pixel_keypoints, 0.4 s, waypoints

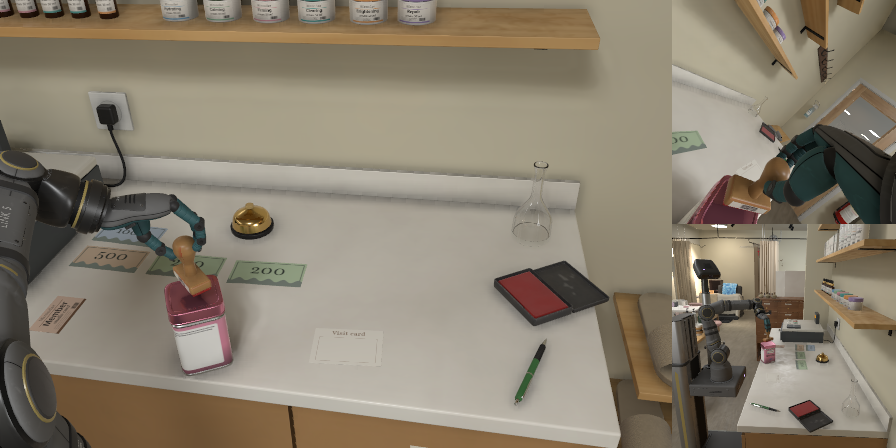R -201 29 839, 40 68 61, 89 -45 -9, 24, tips 13 20 105, 17 58 105, 3 57 105. Camera 674, -4 -84 -55

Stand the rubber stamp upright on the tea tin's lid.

R296454516340556514359542515t501509498i500493498m500499500
